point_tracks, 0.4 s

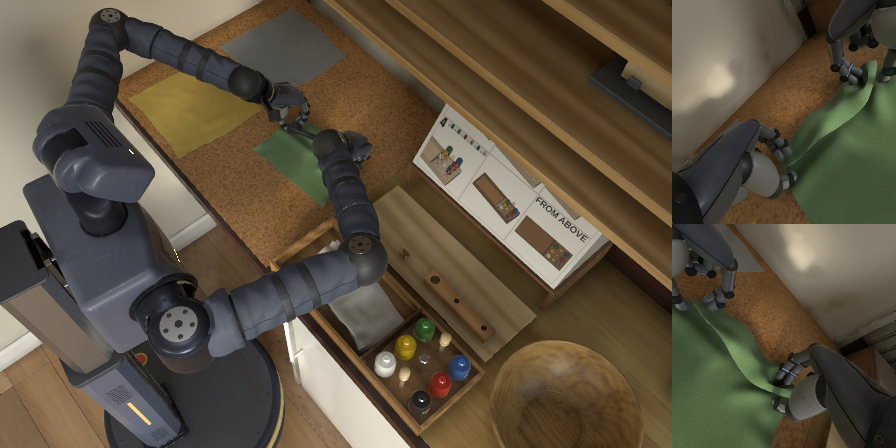R 25 -148 1597, -1 51 86, 51 -74 44, 21, tips 15 29 125, 24 65 125, 6 65 125, -10 40 66, -21 39 59. L -109 -258 1664, 0 50 87, -85 46 -26, 22, tips 15 -28 124, 24 -65 125, 7 -66 126, -10 -40 66, -22 -39 60. Base. Camera 1332, 0 -50 -87
0: (346.6, 131.1, 1.494)
1: (341.2, 168.1, 1.588)
2: (349.8, 156.3, 1.606)
3: (0.015, 0.029, 0.125)
4: (0.024, 0.065, 0.125)
5: (0.006, 0.065, 0.125)
6: (-0.010, 0.040, 0.066)
7: (-0.021, 0.039, 0.059)
10: (288.9, 89.1, 1.560)
11: (284.7, 124.6, 1.659)
12: (299.1, 117.6, 1.670)
13: (0.015, -0.028, 0.124)
14: (0.024, -0.065, 0.125)
15: (0.007, -0.066, 0.126)
16: (-0.010, -0.040, 0.066)
17: (-0.022, -0.039, 0.060)
base: (0.000, 0.000, 0.000)

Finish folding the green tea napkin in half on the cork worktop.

0: (346.1, 133.1, 1.500)
1: (340.7, 169.9, 1.594)
2: (349.4, 158.0, 1.612)
3: (0.015, 0.028, 0.125)
4: (0.023, 0.066, 0.126)
7: (-0.021, 0.039, 0.060)
10: (289.2, 90.5, 1.565)
11: (285.0, 125.9, 1.664)
12: (299.4, 118.8, 1.675)
13: (0.015, -0.028, 0.125)
15: (0.007, -0.066, 0.125)
16: (-0.010, -0.040, 0.067)
17: (-0.021, -0.039, 0.060)
